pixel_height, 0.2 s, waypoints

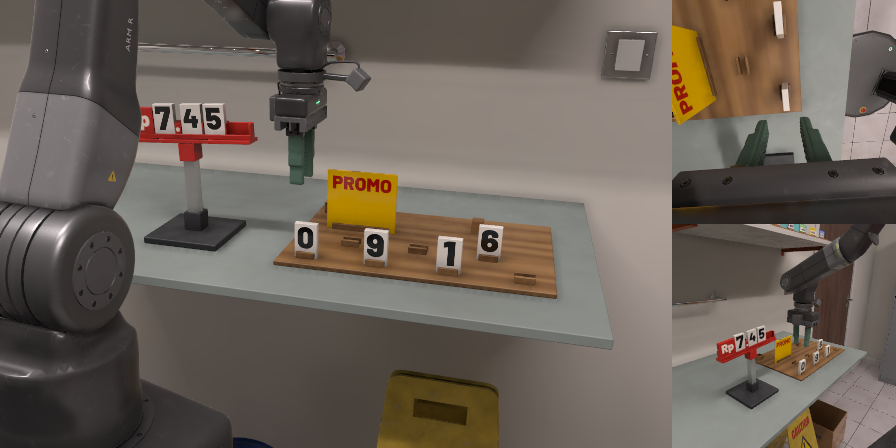R -47 276 997, 0 100 0, -25 0 -97, 36. Camera 419, 1 34 94, 100 -2 0

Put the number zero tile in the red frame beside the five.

R305197104500500500500
